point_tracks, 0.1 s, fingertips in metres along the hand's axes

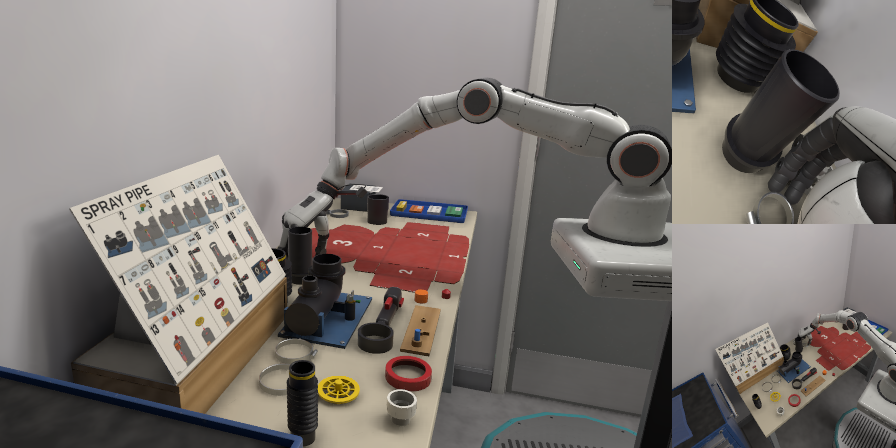R -82 103 1465, -1 95 32, -85 16 -50, 41, tips 21 33 177, 34 95 178, 9 95 178, -14 57 94, -30 56 85. Base. Camera 586, 1 -95 -32
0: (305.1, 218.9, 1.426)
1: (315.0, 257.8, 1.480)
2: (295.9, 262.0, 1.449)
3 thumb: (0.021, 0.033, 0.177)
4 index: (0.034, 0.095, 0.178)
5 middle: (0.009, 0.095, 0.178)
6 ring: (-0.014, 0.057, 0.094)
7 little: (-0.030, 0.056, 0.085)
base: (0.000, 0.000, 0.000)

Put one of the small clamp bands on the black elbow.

0: (305.1, 219.1, 1.427)
1: (312.6, 258.5, 1.476)
2: (298.2, 261.7, 1.453)
3 thumb: (0.021, 0.039, 0.175)
4 index: (0.034, 0.093, 0.178)
5 middle: (0.009, 0.091, 0.177)
6 ring: (-0.014, 0.057, 0.092)
7 little: (-0.030, 0.056, 0.083)
